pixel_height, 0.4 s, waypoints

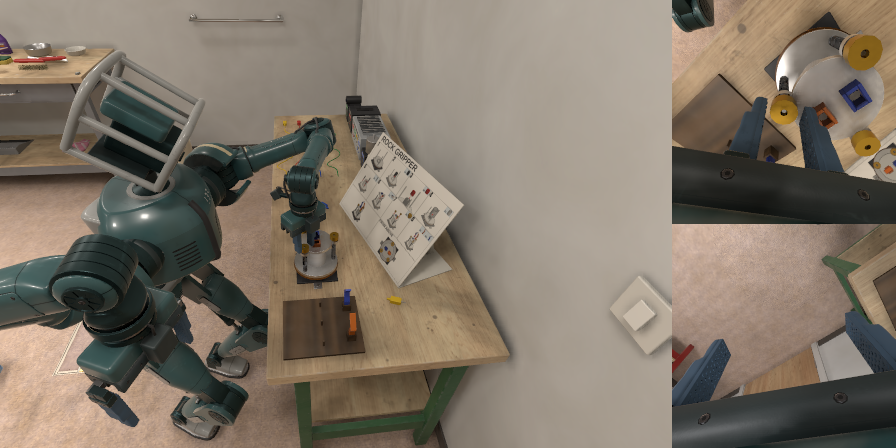R -230 488 237, 0 100 0, 29 0 96, 110. L -65 680 689, -1 100 0, 73 1 69, 32. Base. Camera 820, 2 66 75, 100 -3 0

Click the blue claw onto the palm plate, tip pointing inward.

L303236164500489500500 B500500500
